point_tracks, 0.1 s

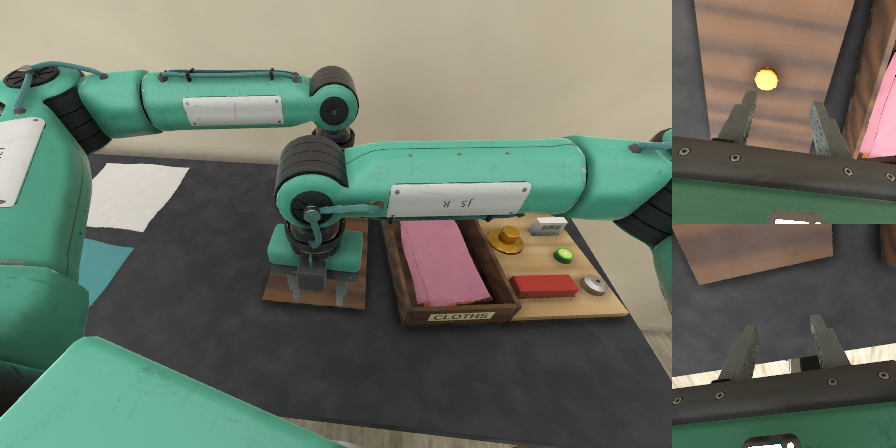R -25 103 451, -1 70 72, 99 10 -8, 52. L -4 -38 590, 0 69 72, 99 10 -10, 54. Base. Head 20 46. Camera 518, 0 -69 -72
0: (315.2, 239.1, 0.365)
1: (294.5, 289.6, 0.454)
2: (342.3, 295.1, 0.448)
10: (332.3, 150.2, 0.503)
11: (351.9, 205.2, 0.586)
12: (314.4, 201.7, 0.594)
base: (0.000, 0.000, 0.000)
head: (0.350, 0.800)

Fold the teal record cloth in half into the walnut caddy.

0: (315.4, 239.2, 0.365)
1: (294.8, 289.7, 0.454)
2: (342.6, 295.2, 0.448)
10: (332.5, 150.2, 0.503)
11: (352.1, 205.2, 0.586)
12: (314.6, 201.7, 0.593)
base: (-0.004, 0.009, 0.000)
